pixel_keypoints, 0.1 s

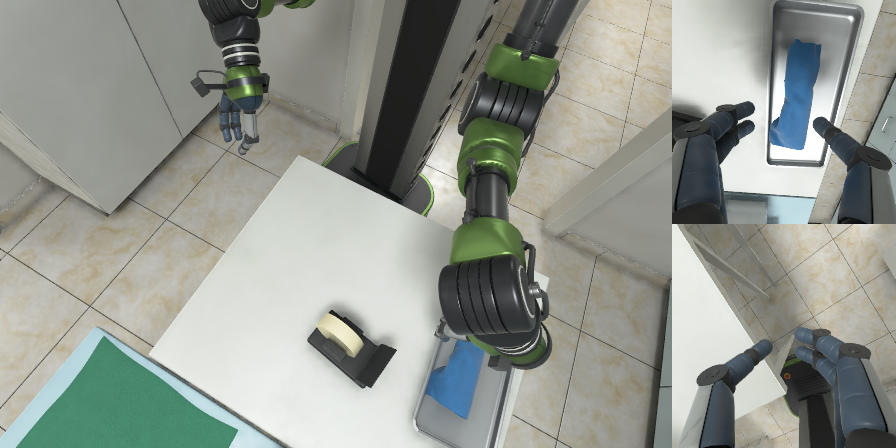R -190 -162 702, -27 66 70, -56 -70 44, 24, tips 0 -21 146, 12 20 147, -12 20 146. L 212 181 556, 0 36 93, 90 41 -16, 64, tips 0 41 145, 12 -40 147, -12 -41 147. Base. Camera 669, 7 -45 -89

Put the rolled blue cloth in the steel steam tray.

R407288500406382502398365498t500500500i500500500m500500500 L662611471658657469601618475t500500500i500500500m500500500 B500500500
